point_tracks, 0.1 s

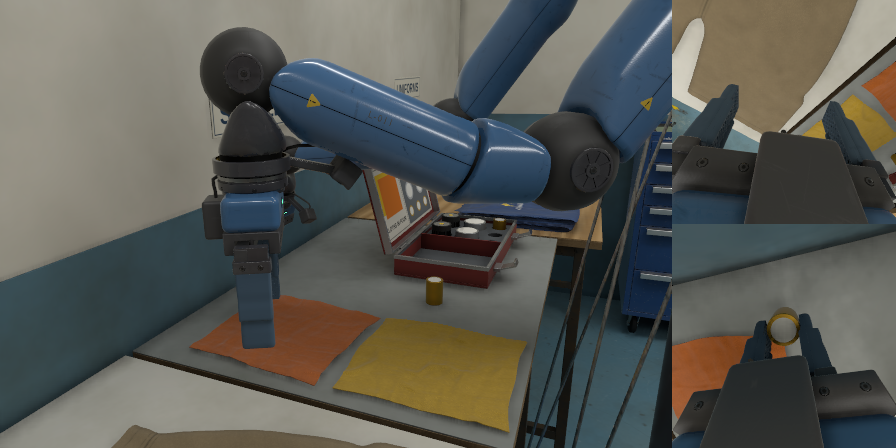R -151 63 1113, -24 88 40, 45 -26 85, 33. L -72 84 518, 3 96 28, -6 -28 96, 94. Base. Camera 457, -3 -96 -28
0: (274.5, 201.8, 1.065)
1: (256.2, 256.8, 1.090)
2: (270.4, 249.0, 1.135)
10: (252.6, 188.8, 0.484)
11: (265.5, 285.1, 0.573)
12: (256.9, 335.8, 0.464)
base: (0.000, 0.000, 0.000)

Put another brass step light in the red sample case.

0: (294.5, 192.7, 1.055)
1: (277.5, 248.6, 1.082)
2: (289.5, 241.9, 1.122)
10: (253.4, 188.4, 0.484)
11: (266.0, 284.8, 0.573)
12: (257.5, 335.5, 0.463)
